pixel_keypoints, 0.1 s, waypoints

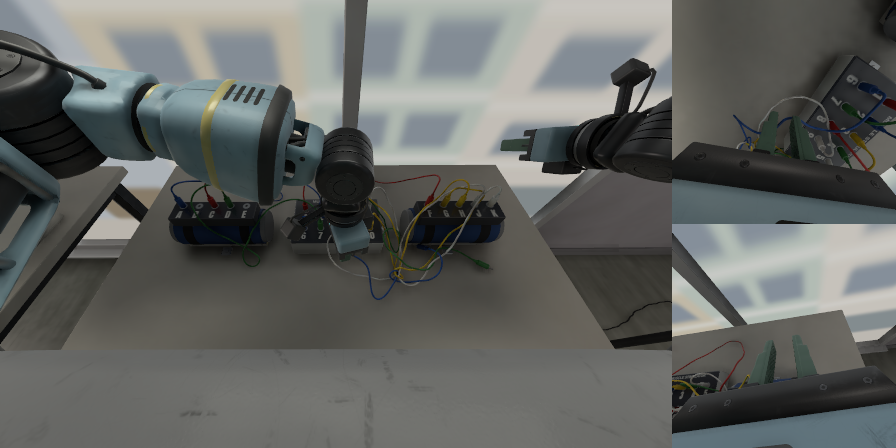R 350 -154 434, -7 -31 95, 100 -7 5, 25. L 14 51 444, 1 58 81, -27 -78 56, 18. Base. Head 0 54. Camera 1304, 0 -59 -81

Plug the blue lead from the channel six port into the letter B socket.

R747378499 L509482495 B500500500 E500497
